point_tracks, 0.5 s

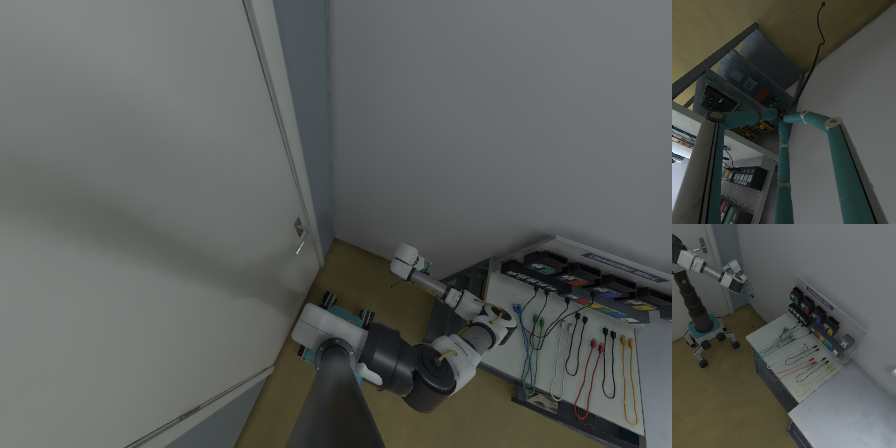R 453 242 1146, 55 42 72, 18 -91 38, 4, tips 0 -17 197, 2 3 198, -4 2 200. Base. Camera 1941, 0 -42 -91
0: (416.7, 263.7, 1.059)
1: (423.5, 272.7, 1.141)
2: (423.6, 268.1, 1.151)
3: (0.000, -0.017, 0.197)
4: (0.002, 0.003, 0.198)
5: (-0.004, 0.002, 0.200)
base: (0.000, 0.000, 0.000)

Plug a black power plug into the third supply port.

0: (414.9, 248.5, 0.989)
1: (426.7, 259.1, 1.064)
2: (421.7, 244.0, 1.093)
3: (0.000, 0.014, 0.184)
4: (-0.037, -0.022, 0.171)
5: (0.040, -0.023, 0.170)
